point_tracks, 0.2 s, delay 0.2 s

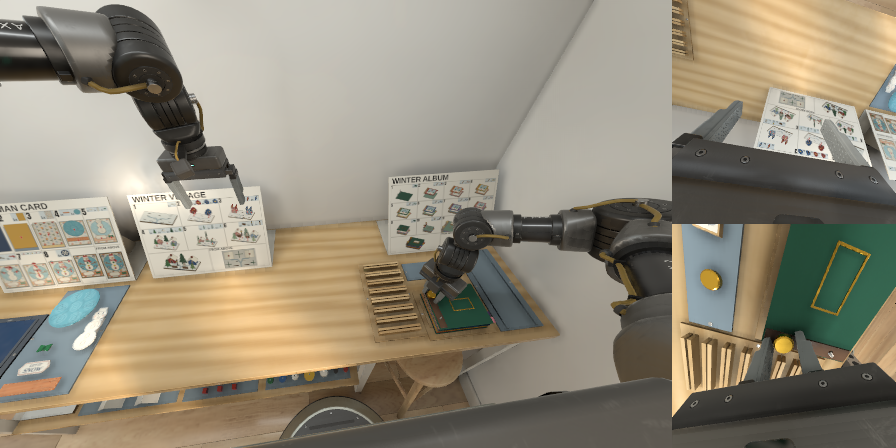R 300 220 702, 0 70 72, 60 57 -56, 32. L -282 -55 519, 0 70 72, -99 9 -9, 110. Base. Camera 714, 0 -70 -72
0: (444.2, 272.7, 0.616)
1: (424.0, 287.2, 0.717)
2: (437.9, 299.6, 0.688)
10: (189.2, 151.5, 0.433)
11: (183.9, 201.7, 0.513)
12: (242.2, 197.2, 0.525)
base: (0.000, 0.000, 0.000)

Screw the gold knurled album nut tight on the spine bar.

0: (444.2, 272.7, 0.616)
1: (422.4, 292.8, 0.703)
2: (439.2, 293.7, 0.701)
10: (189.3, 151.5, 0.433)
11: (184.0, 201.6, 0.513)
12: (242.3, 197.1, 0.525)
